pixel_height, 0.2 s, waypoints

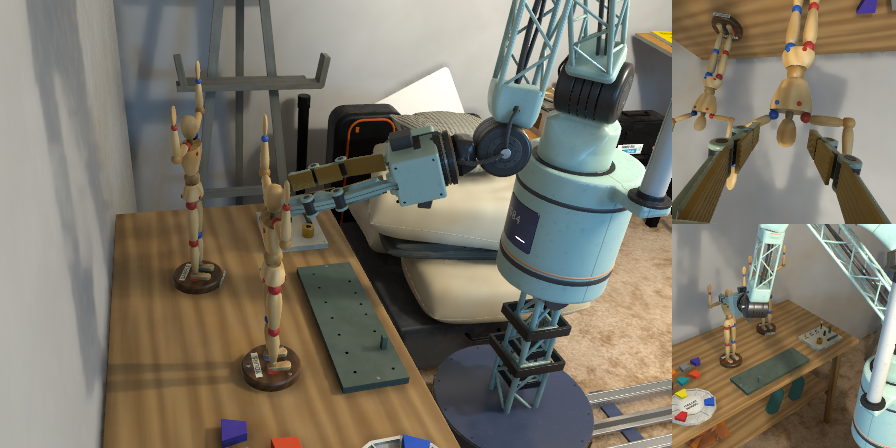R -29 477 918, -94 34 6, -6 2 -100, 80. Camera 889, 3 50 86, 100 -7 0

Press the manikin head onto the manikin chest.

R323186421500500500500
